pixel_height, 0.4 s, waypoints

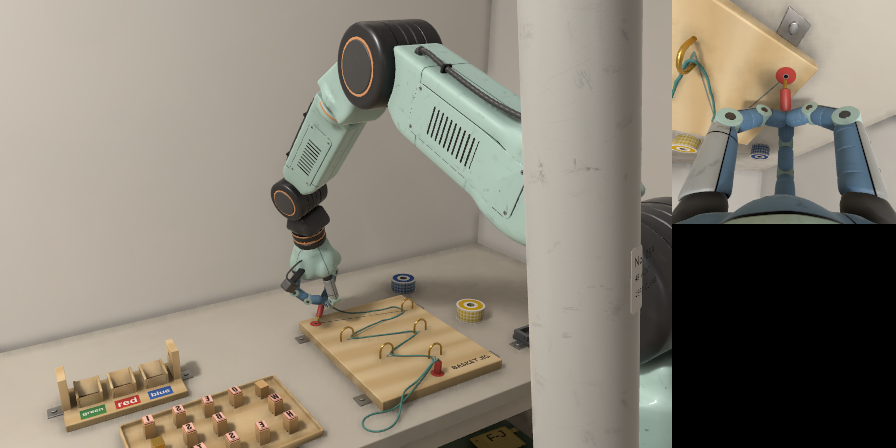R -31 499 1033, 15 95 26, -52 -15 84, 0, tips 0 -5 133, 9 5 132, -4 5 134. Base. Camera 548, -1 31 95, 100 2 0

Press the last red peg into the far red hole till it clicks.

R323304046t500506496i494496495m509492492
